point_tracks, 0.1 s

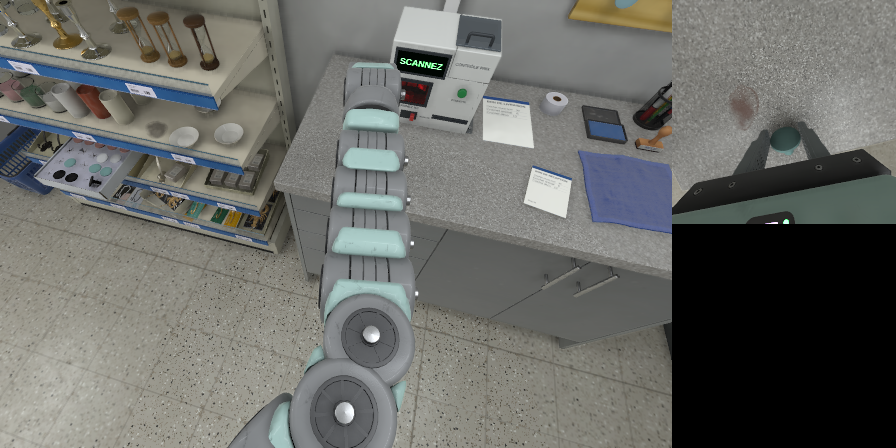R 70 -139 846, 2 46 89, 95 26 -15, 49. Base. Head 60 60. Camera 1603, 0 -50 -87
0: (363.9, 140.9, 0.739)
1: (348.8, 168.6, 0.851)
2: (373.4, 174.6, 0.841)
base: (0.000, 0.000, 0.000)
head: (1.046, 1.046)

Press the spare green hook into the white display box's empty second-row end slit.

0: (363.8, 139.5, 0.723)
1: (350.0, 166.8, 0.836)
2: (371.5, 171.6, 0.829)
